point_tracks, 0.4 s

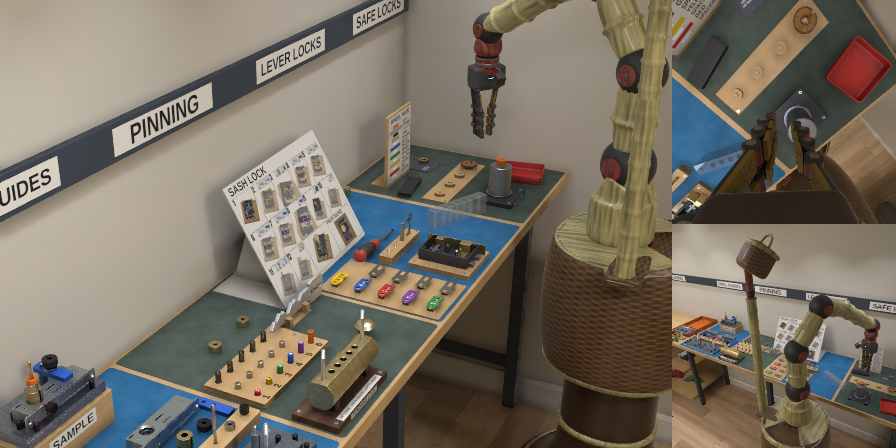R 403 -260 2738, 2 90 43, 94 -17 31, 19. Base. Camera 1137, 0 -90 -43
0: (484.9, 85.2, 2.685)
1: (476.5, 128.5, 2.732)
2: (489.2, 126.5, 2.744)
base: (0.000, 0.000, 0.000)

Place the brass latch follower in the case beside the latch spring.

0: (443.5, 97.1, 2.680)
1: (437.1, 140.8, 2.724)
2: (449.8, 136.6, 2.746)
